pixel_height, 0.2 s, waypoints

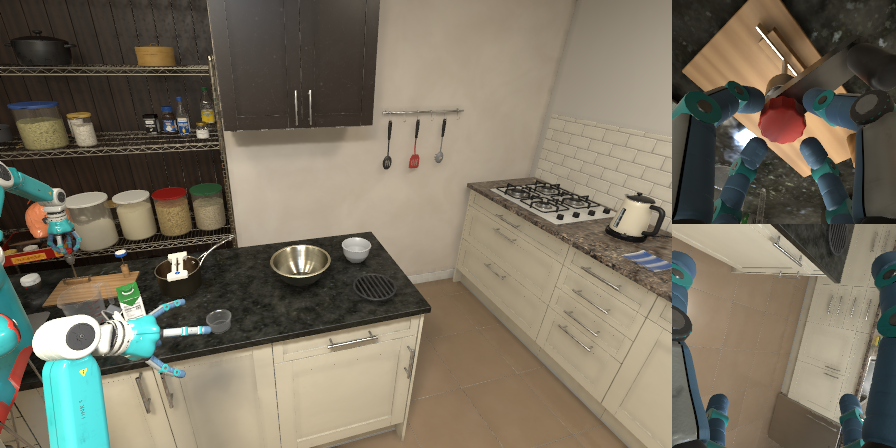R -321 543 549, 46 61 64, 87 -45 -19, 126, tips 0 -73 123, 72 0 123, 0 72 123, -72 0 123. L -1061 718 1195, 1 100 -9, -35 9 93, 38, tips 0 26 124, 26 0 124, 0 -26 123, -25 0 123. Base. Camera 886, 1 44 90, 100 -1 0

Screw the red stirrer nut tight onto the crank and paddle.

R179336343 L066248167500441505501t500501500i500500500m500500500r499500500 B500500500
